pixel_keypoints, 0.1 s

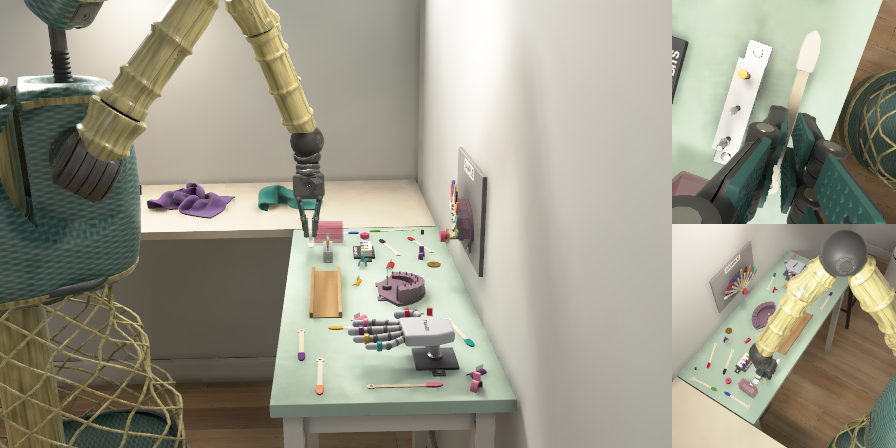R -67 15 1953, 3 99 14, -100 4 -4, 8. Camera 677, -2 -95 -31

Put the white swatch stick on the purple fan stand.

R481431478489500480481501477
